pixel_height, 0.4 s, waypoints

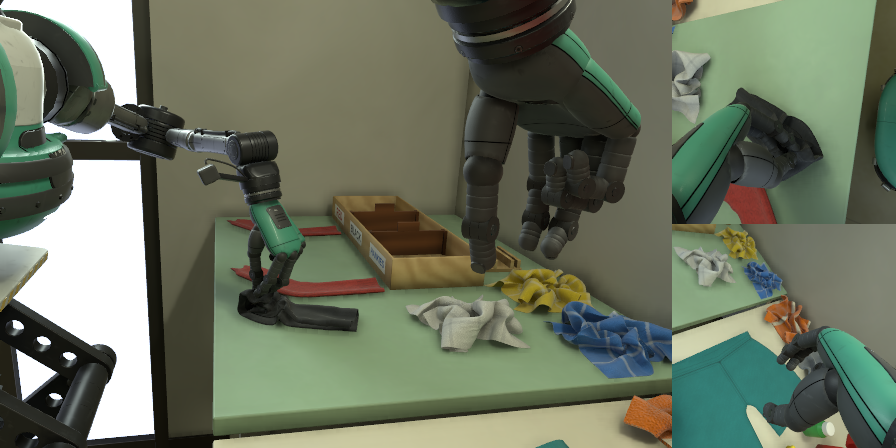R 122 98 339, -1 100 0, 78 0 63, 49, tips 15 15 125, 23 79 126, 6 79 126, -10 40 66, -22 39 59. L -109 329 819, -28 94 18, -77 -33 55, 0, tips 20 -46 122, 27 -56 126, 7 -50 123, -10 -43 56, -22 -42 51. Base. Camera 377, 1 26 97, 100 -4 0

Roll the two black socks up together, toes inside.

R514241278t500500500m500500500r500500500l500499499 L265284051511487516500t500471483i492520490m498513492r500500500l500500500 B500500500
